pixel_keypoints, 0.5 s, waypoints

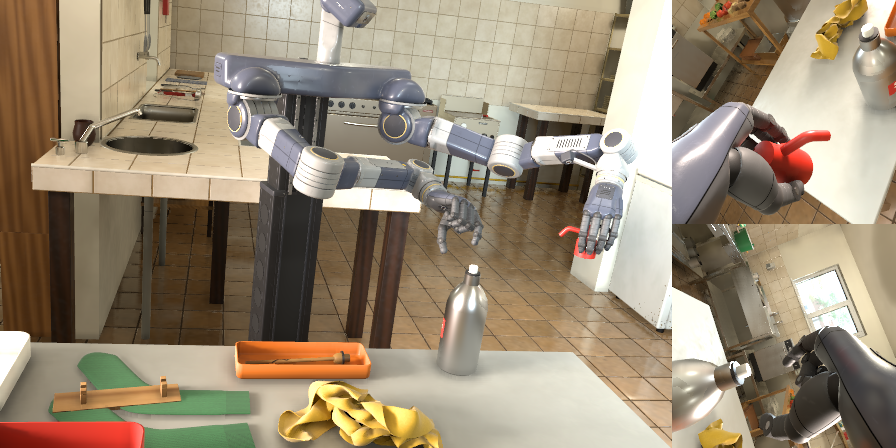R 266 43 1400, -10 86 -49, 76 -25 -60, 40, tips 15 9 124, 15 84 125, 6 44 74, -10 40 66, -21 39 60. L 552 46 1432, -11 95 30, 45 -22 87, 37, tips 15 -19 124, 21 -71 125, 4 -71 125, -12 -64 121, -28 -66 110. Base. Camera 703, 11 -95 -29

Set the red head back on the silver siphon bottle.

R607459480602544504626533494t500500500i500500500m500500500r500500500l499500499 L758451499747526495745533504t504471492i499518495m500511496r500500500l500500500 B500500500
